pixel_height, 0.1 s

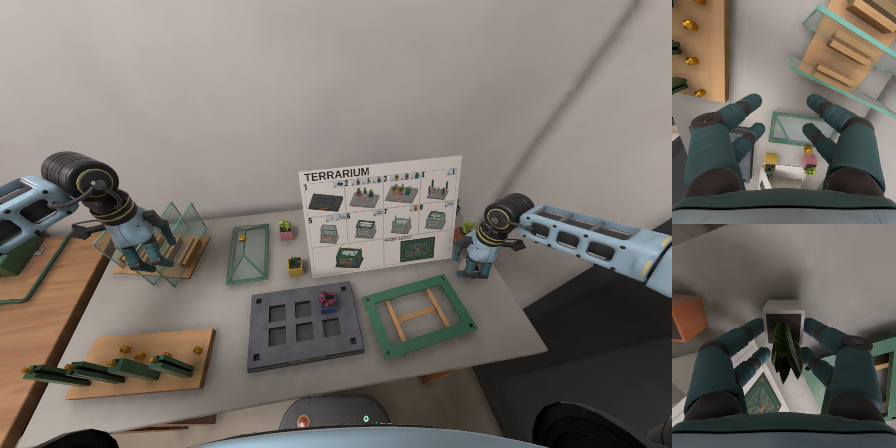R 359 596 339, 0 100 0, -11 0 -99, 35, tips 19 -26 131, 19 26 131, -19 24 131, -19 -24 131. L -395 467 296, 0 100 0, -32 0 95, 46, tips 19 31 132, 19 -31 131, -19 -30 131, -19 30 131. Base. Head -3 51. Camera 637, 0 77 63, 100 0 0

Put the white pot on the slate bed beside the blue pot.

R464264041500500500481t500526489i500460480m500462481r500538481 L160253170500500500499t500500500i500500500 B500500500
